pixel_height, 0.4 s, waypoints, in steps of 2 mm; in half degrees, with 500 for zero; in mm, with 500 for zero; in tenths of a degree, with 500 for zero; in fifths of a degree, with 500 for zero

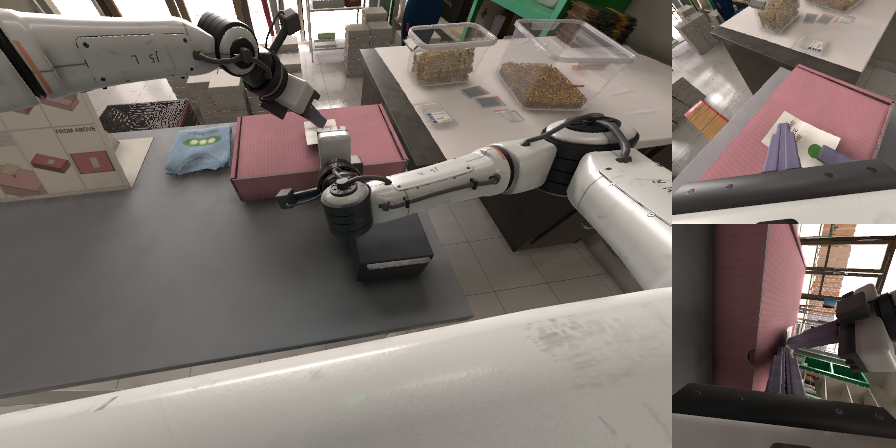R -22 331 436, -15 31 94, -5 -95 30, 0. L -39 332 512, 41 76 50, 77 0 -64, 0. Base. Head -10 56. Camera 1219, 0 83 56, 100 0 0

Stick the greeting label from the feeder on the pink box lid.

R324139446500500500514 L319123440499500501504 B500500500
